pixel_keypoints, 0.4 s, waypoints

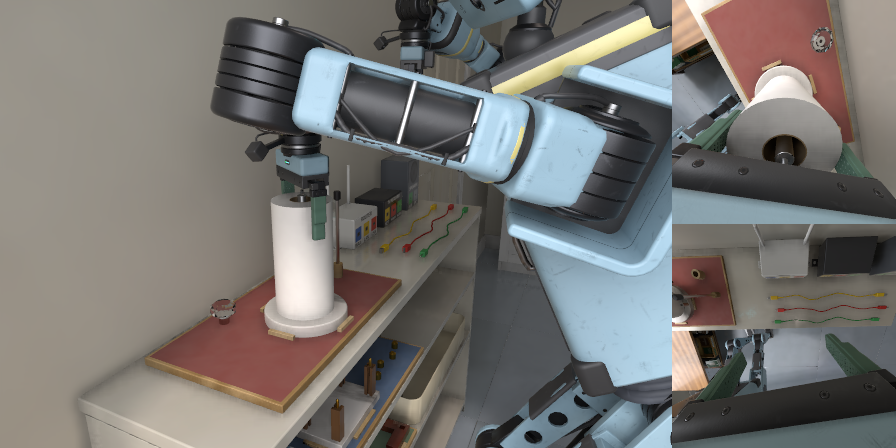R 179 -285 1153, 1 95 30, 27 -29 92, 110. L -56 -3 844, 1 95 31, -47 -27 84, 110. Base. Camera 446, -1 -95 -30

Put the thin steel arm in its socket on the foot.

R577236500 L464338481450435484484460477 B500500500
